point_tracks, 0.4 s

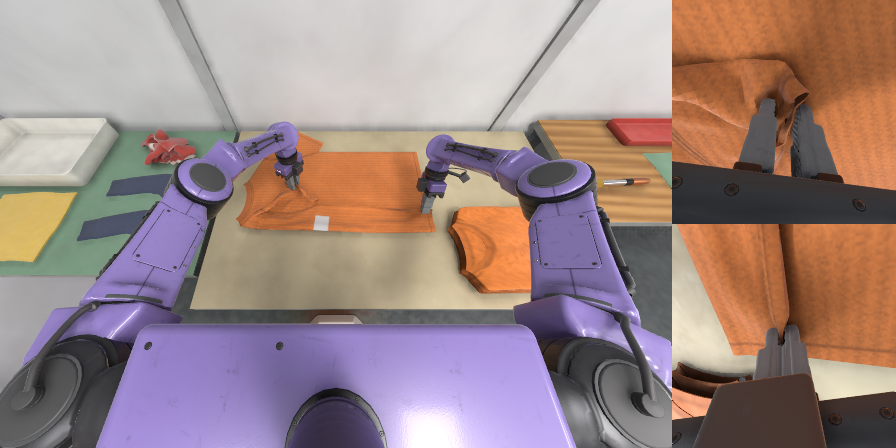R 314 -53 791, 0 79 62, 0 -62 79, 4. L -158 -151 841, 0 51 86, 53 -73 44, 18. Base. Head 0 62. Camera 1501, 0 -47 -88
0: (433.4, 177.1, 0.717)
1: (425.1, 210.0, 0.782)
2: (423.0, 206.2, 0.801)
10: (286.9, 158.5, 0.738)
11: (295.9, 179.5, 0.849)
12: (289.7, 186.1, 0.833)
base: (0.000, 0.000, 0.000)
head: (0.001, 1.083)

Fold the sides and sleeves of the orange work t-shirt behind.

0: (433.4, 174.4, 0.717)
1: (425.5, 208.8, 0.779)
2: (421.3, 199.9, 0.817)
10: (289.3, 156.9, 0.741)
11: (299.0, 175.6, 0.858)
12: (291.0, 184.9, 0.836)
head: (-0.001, 1.082)
